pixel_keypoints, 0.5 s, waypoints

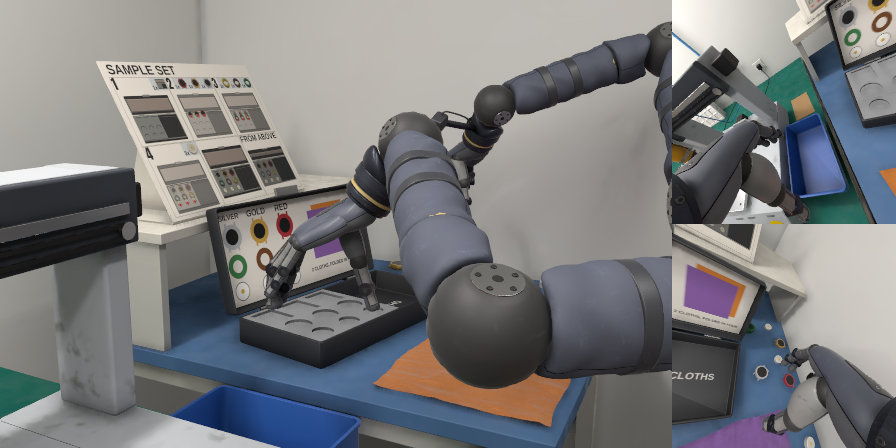R 226 -36 1367, 0 98 21, -37 -19 91, 78, tips 15 1 125, 24 96 126, 6 93 125, -10 40 66, -22 39 59. L -13 93 875, 0 98 20, 97 4 -22, 96, tips 15 12 123, 21 -106 124, 4 -106 125, -13 -107 122, -28 -104 102. Base. Camera 432, 0 -98 -20

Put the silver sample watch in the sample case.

R619378501631477499603464503t500496499i500500500m500503500r500500500l500500500 L488468505534613504445604505 B500500505
